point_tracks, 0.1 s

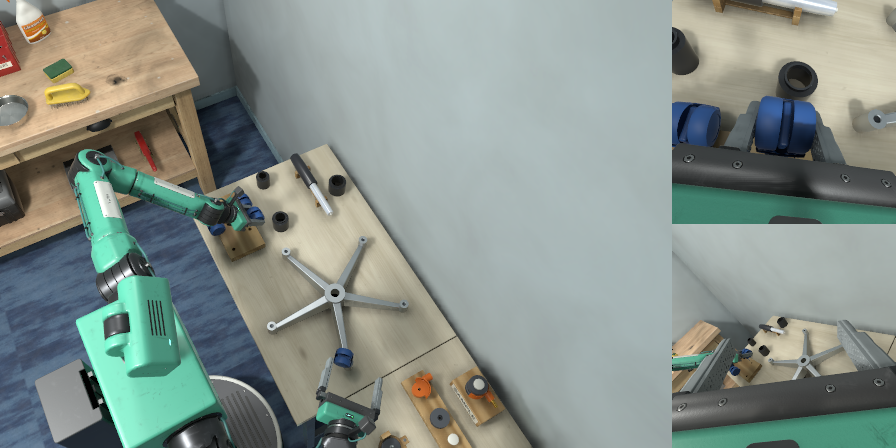R 40 331 1255, 20 -71 68, 89 41 17, 110. L -273 -27 1975, 60 6 79, 49 77 -42, 49. Base. Camera 1781, 4 -50 -87
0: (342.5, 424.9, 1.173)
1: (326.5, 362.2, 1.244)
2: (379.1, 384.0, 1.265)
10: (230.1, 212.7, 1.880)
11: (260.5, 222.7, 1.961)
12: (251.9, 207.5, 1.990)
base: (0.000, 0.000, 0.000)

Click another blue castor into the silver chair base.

0: (342.5, 425.1, 1.173)
1: (326.5, 362.4, 1.243)
2: (379.0, 384.2, 1.265)
10: (238.1, 213.0, 1.846)
11: (267.8, 222.6, 1.928)
12: (261.2, 209.8, 1.953)
